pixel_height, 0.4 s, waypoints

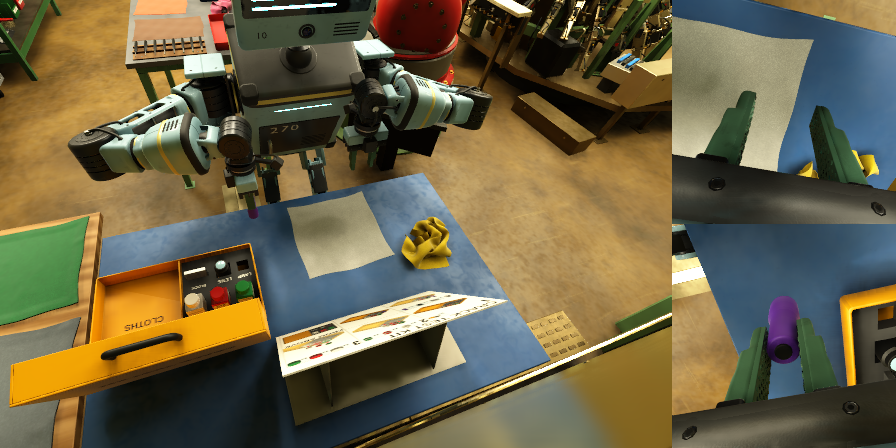R -190 676 581, 1 100 0, 32 0 -95, 22. L 112 648 717, 1 100 0, 95 -1 31, 45. Base. Camera 812, 5 80 60, 100 -6 0

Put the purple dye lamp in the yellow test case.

R235241129499500501494 L360163163
